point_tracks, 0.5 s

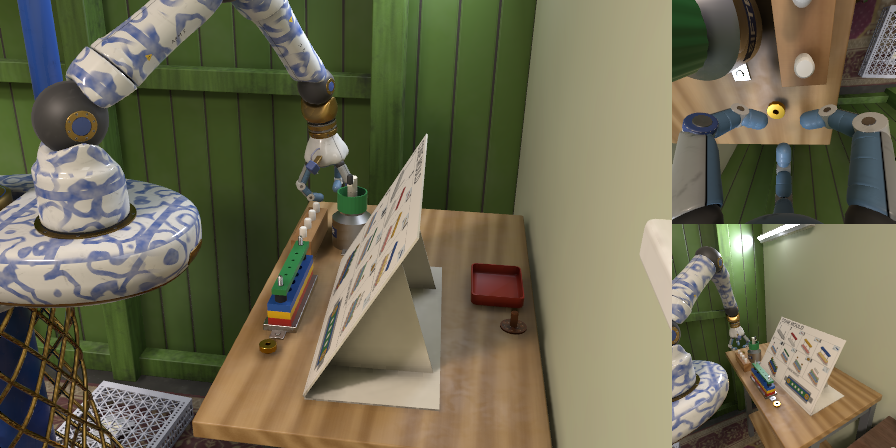R -6 -56 1587, 13 86 49, -69 -27 67, 40, tips 0 -28 133, 24 14 133, -24 14 132. Base. Camera 669, 0 -91 -42
0: (324.4, 145.3, 1.529)
1: (341.8, 200.3, 1.567)
2: (322.7, 193.3, 1.607)
3: (0.000, -0.028, 0.133)
4: (0.024, 0.014, 0.133)
5: (-0.024, 0.014, 0.132)
base: (0.000, 0.000, 0.000)

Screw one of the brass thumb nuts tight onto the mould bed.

0: (341.0, 152.4, 1.547)
1: (350.1, 209.6, 1.577)
2: (332.0, 201.1, 1.618)
